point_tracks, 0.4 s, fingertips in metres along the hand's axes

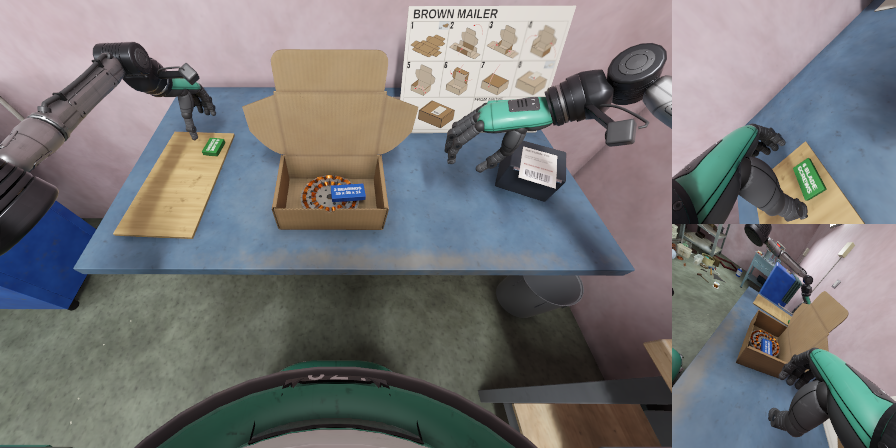R 250 -119 503, -20 51 84, -94 -34 -1, 42, tips 14 18 124, 21 76 125, 4 75 125, -13 76 121, -27 77 109. L -343 -262 681, -1 56 83, -14 82 -56, 86, tips 15 4 125, 21 -97 125, 4 -97 125, -13 -97 122, -28 -98 106. Base. Head 0 52. Camera 1335, 0 -56 -83
0: (515.4, 104.2, 0.402)
1: (482.1, 165.8, 0.503)
2: (451.5, 154.5, 0.502)
3 thumb: (0.014, 0.018, 0.124)
4 index: (0.021, 0.076, 0.125)
5 middle: (0.004, 0.075, 0.125)
6 ring: (-0.013, 0.076, 0.121)
7 little: (-0.027, 0.077, 0.109)
10: (179.0, 73.0, 0.582)
11: (192.2, 134.1, 0.652)
12: (209.7, 109.1, 0.711)
13 thumb: (0.015, 0.004, 0.125)
14 index: (0.021, -0.097, 0.125)
15 middle: (0.004, -0.097, 0.125)
16 ring: (-0.013, -0.097, 0.122)
17 little: (-0.028, -0.098, 0.106)
base: (0.000, 0.000, 0.000)
head: (0.000, 0.906)

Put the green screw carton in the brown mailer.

0: (515.3, 104.3, 0.403)
1: (482.2, 165.8, 0.504)
2: (451.3, 154.4, 0.503)
3 thumb: (0.015, 0.018, 0.124)
10: (188.2, 90.6, 0.610)
11: (199.8, 147.4, 0.680)
12: (216.0, 122.2, 0.739)
13 thumb: (0.015, 0.003, 0.125)
14 index: (0.021, -0.098, 0.125)
15 middle: (0.004, -0.098, 0.125)
16 ring: (-0.013, -0.098, 0.122)
17 little: (-0.027, -0.098, 0.106)
